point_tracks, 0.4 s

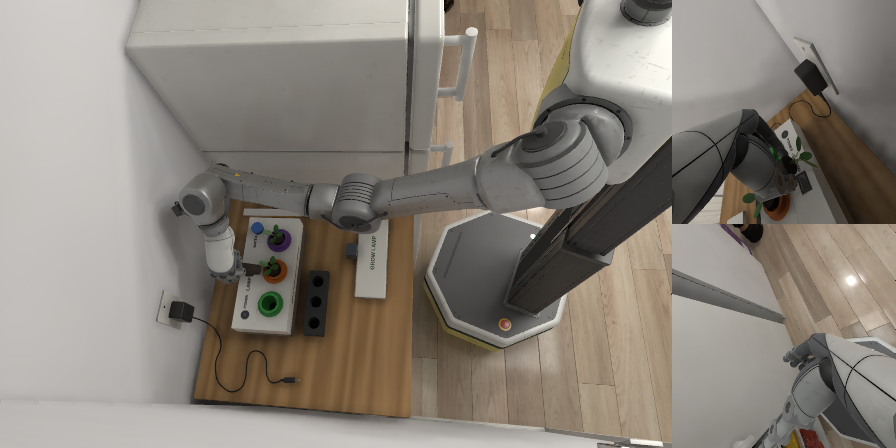R 556 -220 1374, -91 27 32, 27 -21 94, 104, tips 9 -10 133, 25 112 135, 7 113 135, -11 113 131. L -245 109 1094, 26 32 91, -1 -94 33, 15, tips 15 -28 134, 17 -70 135, 7 -48 69, -11 -45 62. Base. Camera 2046, -13 -38 -92
0: (556.3, 138.7, 1.335)
1: (517.1, 153.0, 1.316)
2: (512.8, 150.6, 1.432)
3: (0.009, -0.010, 0.133)
4: (0.025, 0.112, 0.135)
5: (0.007, 0.113, 0.135)
6: (-0.011, 0.113, 0.131)
10: (210.5, 255.2, 0.984)
11: (236.0, 260.5, 1.100)
12: (235.1, 274.3, 1.088)
13: (0.015, -0.028, 0.134)
14: (0.017, -0.070, 0.135)
15: (0.007, -0.048, 0.069)
16: (-0.011, -0.045, 0.062)
base: (0.000, 0.000, 0.000)

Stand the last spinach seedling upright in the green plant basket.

0: (556.3, 138.8, 1.335)
1: (517.1, 153.1, 1.316)
2: (512.8, 150.6, 1.432)
10: (210.2, 254.8, 0.983)
11: (235.6, 263.1, 1.096)
12: (235.1, 271.1, 1.089)
13: (0.015, -0.035, 0.133)
14: (0.017, -0.064, 0.134)
